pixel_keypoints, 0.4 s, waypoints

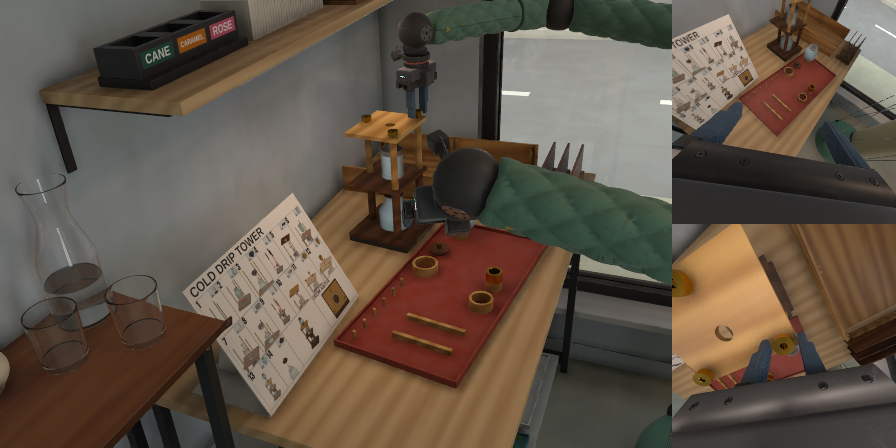R 215 -298 1706, 8 87 49, 70 -40 59, 37. L 172 -12 1013, 3 19 98, 100 -9 -2, 110. Camera 927, -9 -87 -49

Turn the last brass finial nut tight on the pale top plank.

R579263500583336495578325505 L619461500
